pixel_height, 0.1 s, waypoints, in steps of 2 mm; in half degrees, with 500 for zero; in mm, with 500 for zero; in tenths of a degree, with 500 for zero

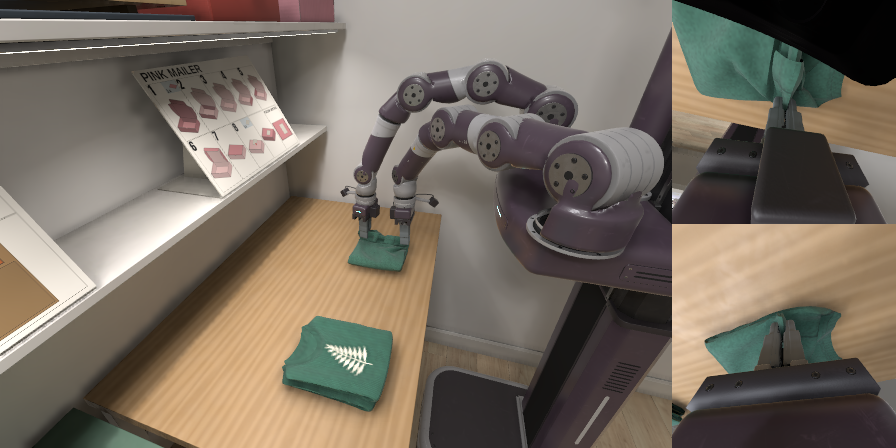R 79 607 942, 0 100 -1, 52 0 85, 8. L 206 605 890, 5 99 -14, 35 11 93, 7. Base. Camera 1410, -2 52 86, 100 4 0

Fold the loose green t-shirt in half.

R364232402500500500499 L404239402501500500501 B500500500
